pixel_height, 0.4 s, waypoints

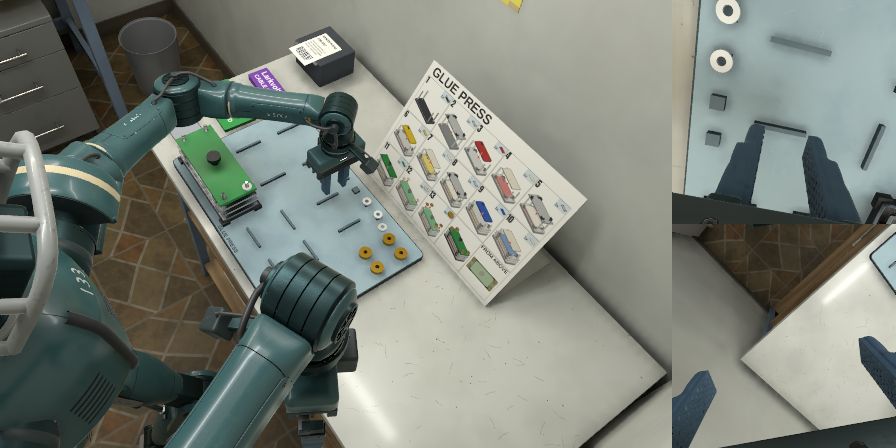R -5 617 195, 0 100 0, -7 0 100, 110. L 34 963 733, -1 100 -1, -83 -1 -56, 31. Base. Camera 1054, 3 84 55, 100 -4 0

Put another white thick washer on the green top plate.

R309383437500500500500 L368188069501500499500 B500500500
